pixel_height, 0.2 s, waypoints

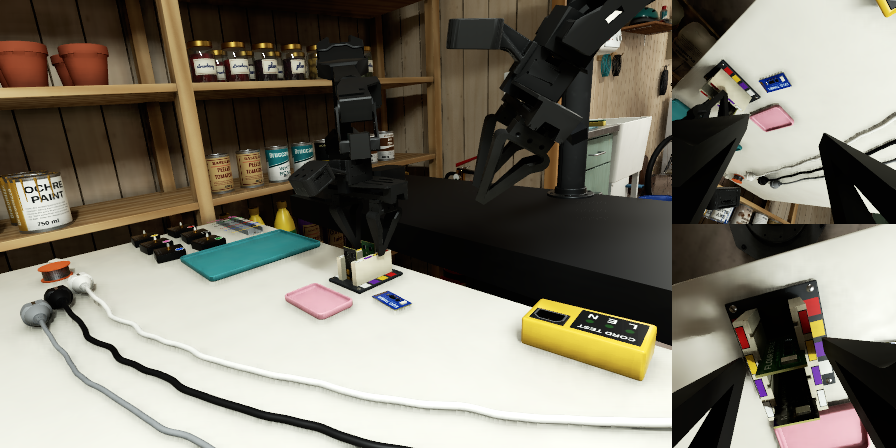R 30 196 586, 1 100 0, 63 0 -78, 50. L 150 85 430, -49 83 25, -24 15 -96, 46. Camera 248, -2 26 97, 100 9 0

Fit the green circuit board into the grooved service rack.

R366241058501500500500 L480183163500500500500
